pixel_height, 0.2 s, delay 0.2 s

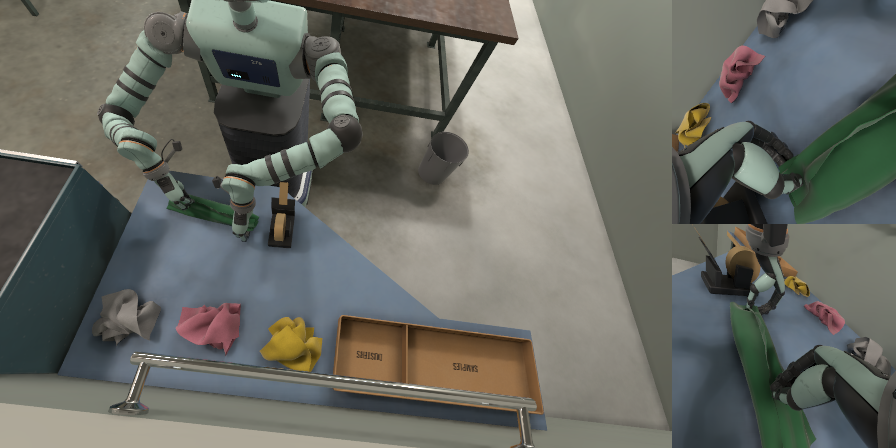R -350 843 463, 20 96 18, 39 9 -92, 0, tips 12 38 103, 18 43 105, 3 42 104. L -177 857 389, 6 95 30, 11 -31 94, 19, tips 13 -23 104, 18 -55 105, 3 -55 105. Base. Camera 875, 10 90 43, 99 -11 0

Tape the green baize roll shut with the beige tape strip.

R189200031500500500501t502509496i499492497m500498499 L243220056487500502509t500504500i500496500m500496500
